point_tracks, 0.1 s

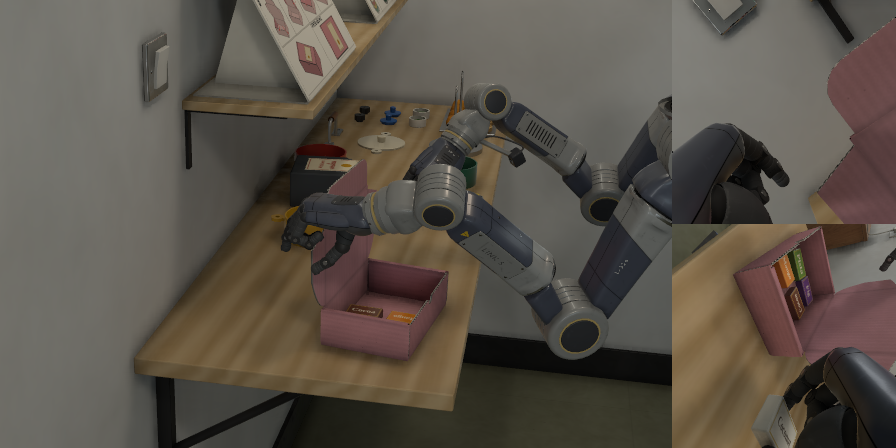R 135 -19 1984, -52 67 53, -31 44 -85, 19, tips 15 24 124, 16 71 125, 7 45 62, -10 42 56, -22 41 51. L -47 44 1606, -48 73 48, 80 59 -10, 23, tips 15 -20 124, 15 -73 126, 7 -43 74, -10 -40 66, -21 -39 59. Base. Camera 799, 2 -93 -36
0: (450.7, 165.2, 1.920)
1: (414.2, 207.6, 2.000)
2: (408.8, 216.9, 1.967)
3: (0.015, 0.024, 0.124)
4: (0.016, 0.071, 0.125)
5: (0.007, 0.045, 0.062)
6: (-0.010, 0.042, 0.056)
7: (-0.022, 0.041, 0.051)
10: (342.9, 191.0, 1.549)
11: (314.0, 262.5, 1.604)
12: (290.0, 244.6, 1.608)
13: (0.015, -0.020, 0.124)
14: (0.015, -0.073, 0.126)
15: (0.007, -0.043, 0.074)
16: (-0.010, -0.040, 0.066)
17: (-0.021, -0.039, 0.059)
base: (0.000, 0.000, 0.000)

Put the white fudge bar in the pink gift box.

0: (453.6, 175.6, 1.858)
1: (415.2, 220.6, 1.933)
2: (411.6, 226.5, 1.913)
3: (0.016, 0.033, 0.122)
4: (0.016, 0.062, 0.124)
6: (-0.011, 0.043, 0.055)
7: (-0.021, 0.041, 0.051)
10: (342.8, 191.1, 1.549)
11: (314.0, 262.6, 1.604)
12: (290.0, 244.6, 1.608)
16: (-0.010, -0.040, 0.067)
